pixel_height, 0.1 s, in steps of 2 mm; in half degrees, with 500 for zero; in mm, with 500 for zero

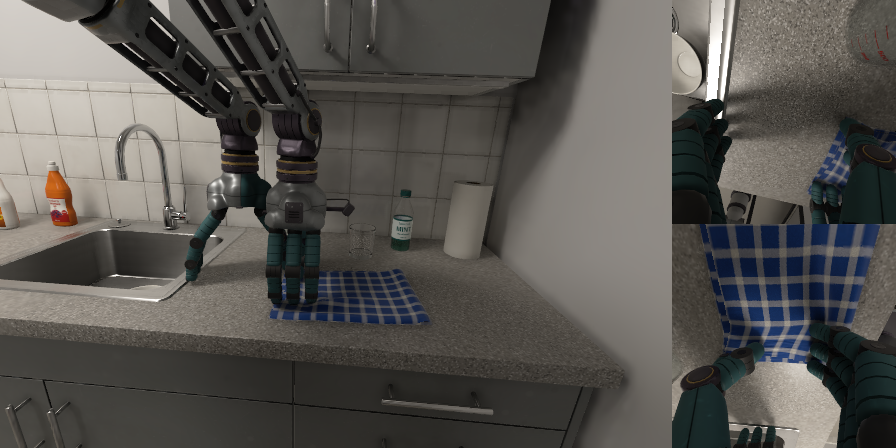R -78 330 624, -1 100 2, 5 2 -100, 80, tips 0 -49 231, 37 54 233, 0 59 234, -37 55 233. L -226 330 708, -3 100 -1, 97 3 23, 199, tips 0 115 233, 37 -113 235, 0 -112 235, -37 -113 235. Camera 1271, 1 29 96, 100 -4 0

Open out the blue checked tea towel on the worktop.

R296280469501500500467t500519495i500488499m500485499r500486499 L240263469500497504498t500498500i500500500m500500500r500500500
